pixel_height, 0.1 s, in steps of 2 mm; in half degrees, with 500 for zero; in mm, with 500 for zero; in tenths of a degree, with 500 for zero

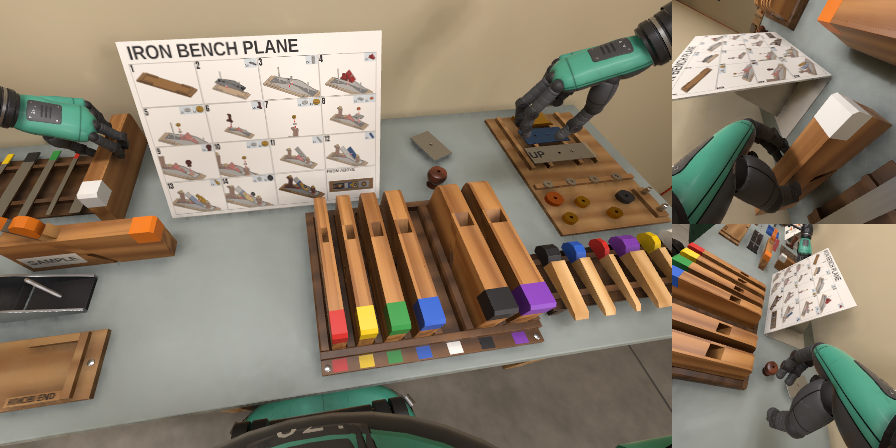R 341 307 392, 0 100 0, -98 0 21, 38, tips 15 20 125, 24 74 125, 6 73 125, -10 41 66, -21 39 59. L -445 414 445, -7 91 40, -99 -1 -14, 34, tips 15 -22 125, 24 -71 126, 6 -71 125, -10 -40 66, -22 -40 59. Base. Camera 1277, 2 83 56, 100 -2 0

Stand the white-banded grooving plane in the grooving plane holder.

R544129485500500500501t500500500i500500500m500500500l499500499 L104150432500500500492t500495500i500503500m500502500r500500500l500500500 B500500500
